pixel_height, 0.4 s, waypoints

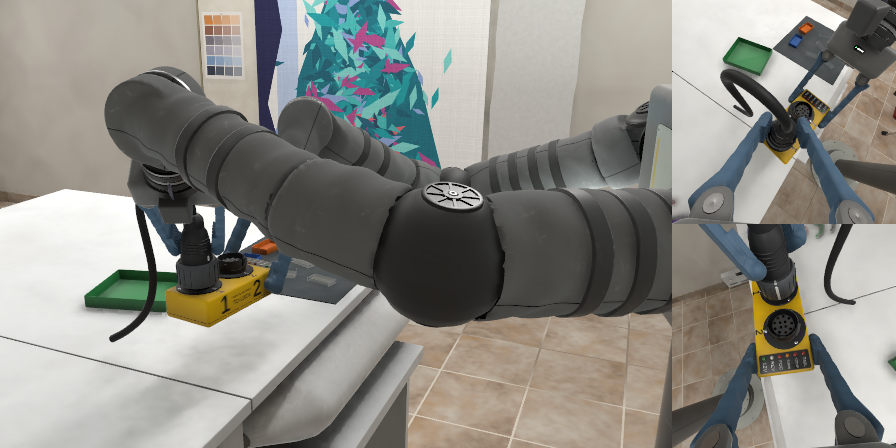R -127 360 898, -32 79 -53, -85 1 53, 74. L -183 279 823, -4 74 67, 100 0 5, 37. Camera 487, 0 30 95, 100 1 0

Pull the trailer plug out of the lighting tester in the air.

R249275125498501497490 L198237210499500504492
